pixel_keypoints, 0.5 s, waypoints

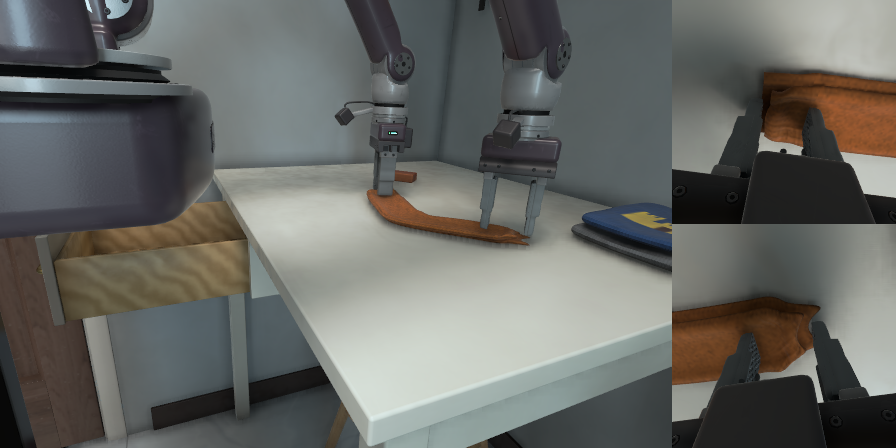R 249 -3 569, -3 95 32, 90 16 -40, 48. L 92 -75 773, -4 95 32, 9 32 -94, 38. Base. Camera 975, 3 -95 -32

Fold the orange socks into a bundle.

R695362481647479488700496488 L549340516548436504543431505 B500500500
